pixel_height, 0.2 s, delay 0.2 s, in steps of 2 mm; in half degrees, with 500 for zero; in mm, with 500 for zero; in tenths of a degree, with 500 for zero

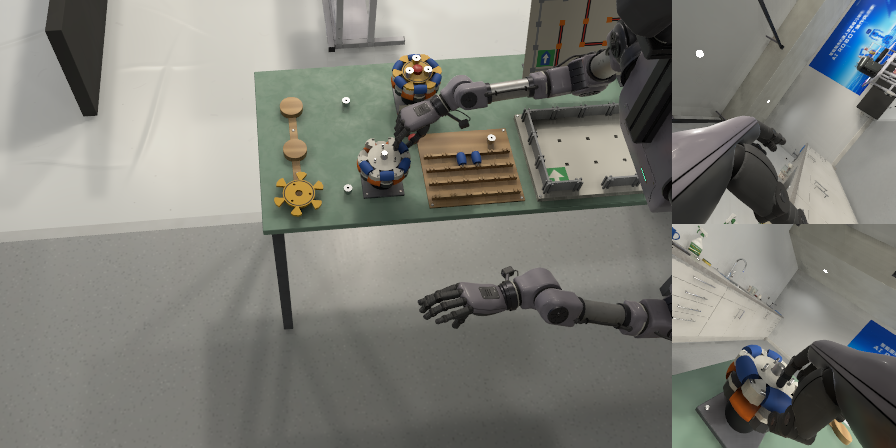R 206 1631 1234, -38 91 -17, -84 -41 -35, 19, tips 15 23 124, 22 70 126, 5 44 66, -12 41 59, -27 38 53. L 248 1461 641, -70 65 -31, 70 71 -7, 96, tips 15 12 123, 26 -105 124, 5 -106 125, -16 -106 122, -40 -102 103. Base. Camera 2556, 1 86 51, 100 -1 0

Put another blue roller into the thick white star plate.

R410134481502504496501t500500500i500500500m500499507r500498507l500499505 B500500500
